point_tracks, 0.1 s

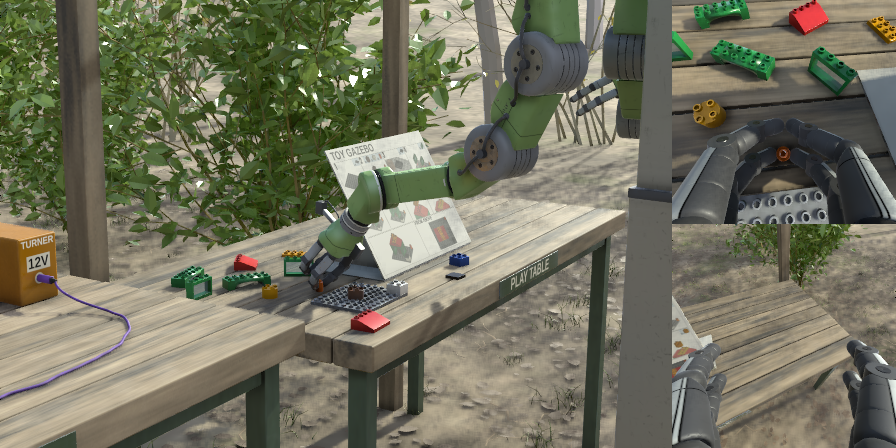R 630 -288 2513, -43 42 80, 84 -12 52, 126, tips 18 -74 147, 18 74 147, -18 74 147, -18 -74 147. L -41 105 2144, -48 68 56, 64 -16 75, 1, tips 18 9 146, 18 -8 145, -18 -14 147, -18 14 146. Base. Camera 585, 0 -98 -21
0: (632.9, 75.1, 2.417)
1: (577.5, 103.9, 2.475)
2: (621.4, 99.9, 2.551)
3: (0.018, -0.074, 0.147)
4: (0.018, 0.074, 0.147)
5: (-0.018, 0.074, 0.147)
6: (-0.018, -0.074, 0.147)
10: (343.8, 235.2, 2.077)
11: (318.2, 273.7, 2.152)
12: (311.5, 275.7, 2.136)
13: (0.018, 0.009, 0.146)
14: (0.018, -0.008, 0.145)
15: (-0.018, -0.014, 0.147)
16: (-0.018, 0.014, 0.146)
base: (0.000, 0.000, 0.000)

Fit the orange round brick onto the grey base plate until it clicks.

10: (344.1, 231.7, 2.076)
11: (319.9, 270.0, 2.154)
12: (310.7, 272.7, 2.133)
13: (0.018, 0.012, 0.147)
14: (0.018, -0.013, 0.147)
15: (-0.018, -0.012, 0.147)
16: (-0.018, 0.012, 0.146)
